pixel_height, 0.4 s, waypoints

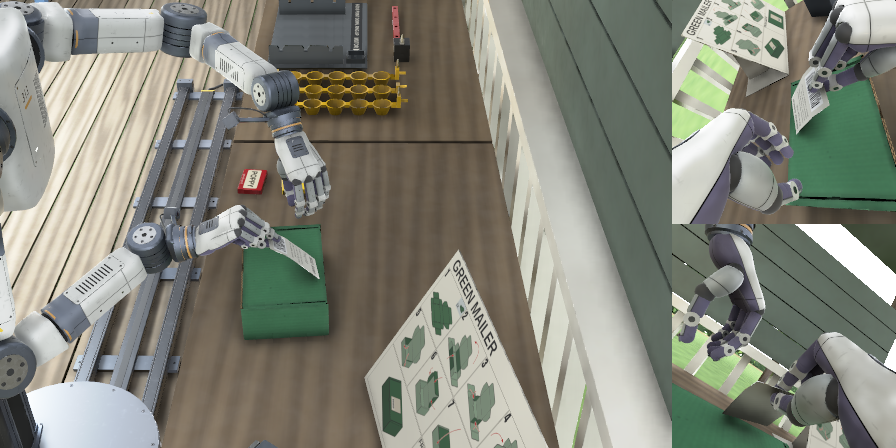R -129 984 1291, 86 50 6, 50 -87 3, 0, tips 15 40 124, 17 50 125, 6 45 63, -10 43 56, -22 42 51. L -90 985 1399, 0 100 0, -48 0 88, 25, tips 15 -27 125, 21 -67 126, 4 -67 125, -13 -68 121, -28 -70 109. Base. Camera 1135, -1 59 81, 100 1 0

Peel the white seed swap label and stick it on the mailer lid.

R264250126500500500500t503512496i501490497m500500500r500500500l500500500 L295205150500500500499t500500500i500500500m500500500r500500500l500501500 B500500500
